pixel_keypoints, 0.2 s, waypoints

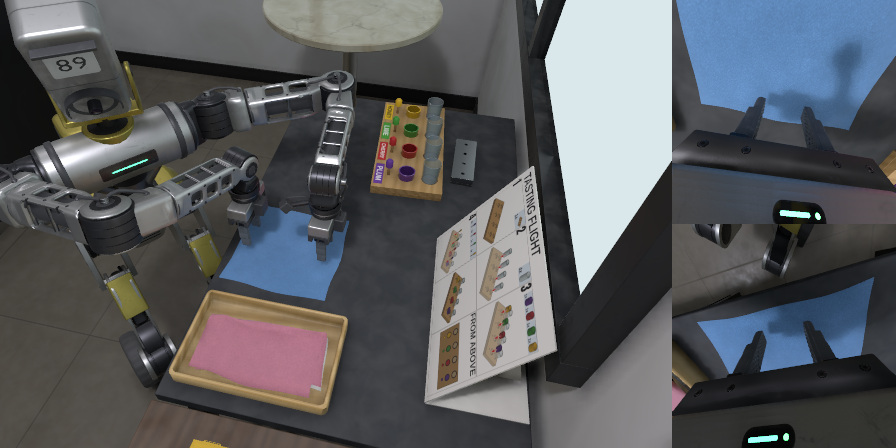R -203 17 1144, -1 68 73, 25 -71 66, 53. L -25 53 1113, -1 68 73, 26 -71 66, 51. Base. Camera 1665, 1 -68 -73

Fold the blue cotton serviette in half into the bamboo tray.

R410461511411531509422499510 L488485511492523509484555509 B500500499
